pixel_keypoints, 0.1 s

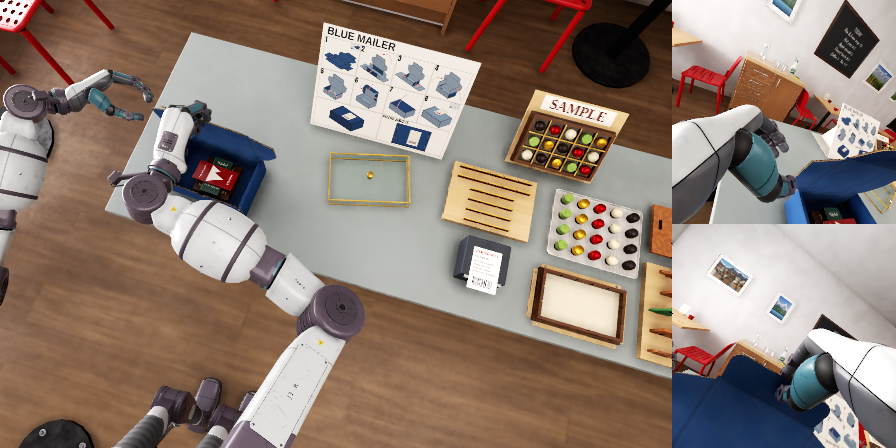R -325 -245 968, 21 -42 89, 26 -85 -46, 0, tips 21 49 153, 29 66 155, 6 66 155. L -520 -317 1093, 83 36 44, -25 92 -29, 42, tips 21 -27 153, 30 -89 154, 6 -89 154. Base. Camera 1936, 2 -29 -96

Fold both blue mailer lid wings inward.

R336383534364359520365348518t503524490i499482492m500491496 L257288501302335502310309500t500500500i500500500m500499500 B500500500
